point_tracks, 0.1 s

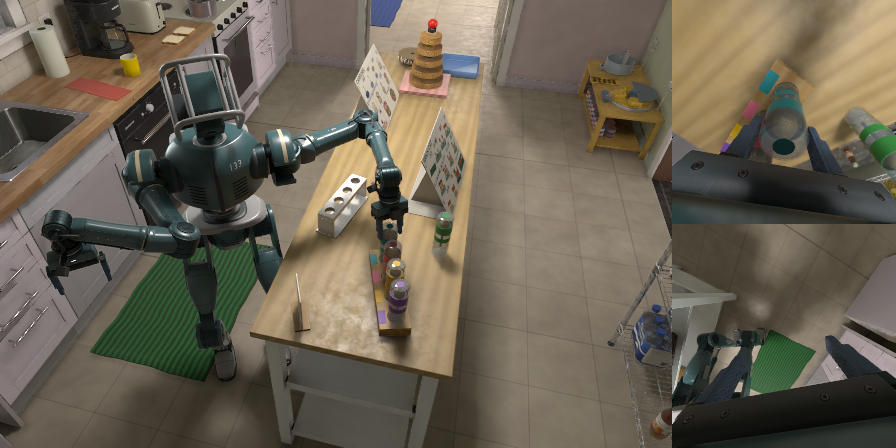R -680 159 1379, -1 74 67, -90 28 -32, 110. L 176 29 1659, 6 82 56, 91 -29 31, 60. Base. Camera 1297, 0 -74 -67
0: (69.0, 250.2, 1.299)
1: (109.3, 274.0, 1.400)
2: (58.4, 289.2, 1.358)
10: (388.7, 200.6, 1.592)
11: (399.5, 228.2, 1.672)
12: (378.1, 235.4, 1.647)
base: (0.000, 0.000, 0.000)

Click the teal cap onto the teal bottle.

0: (69.1, 250.3, 1.299)
1: (109.4, 274.0, 1.400)
2: (58.4, 289.3, 1.358)
10: (388.7, 200.8, 1.592)
11: (400.8, 228.0, 1.674)
12: (376.7, 236.0, 1.646)
